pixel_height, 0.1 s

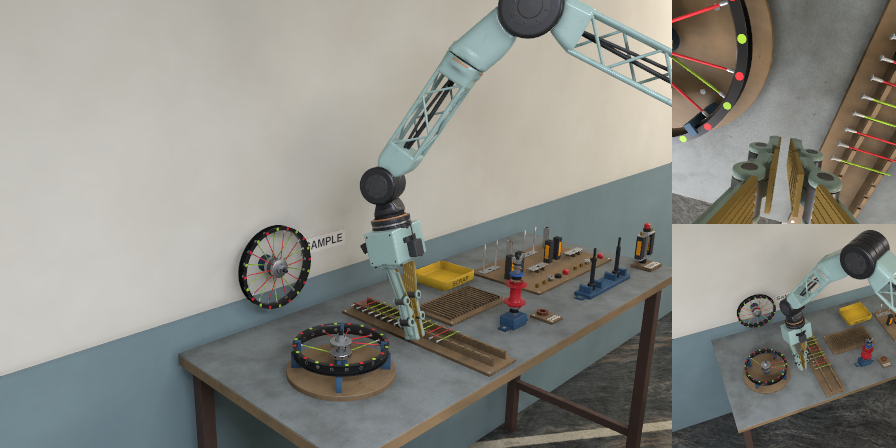R 174 656 1408, 21 96 -17, 61 1 79, 10. Base. Camera 733, 0 28 96, 100 0 0

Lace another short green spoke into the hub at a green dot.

R415329074502458496500
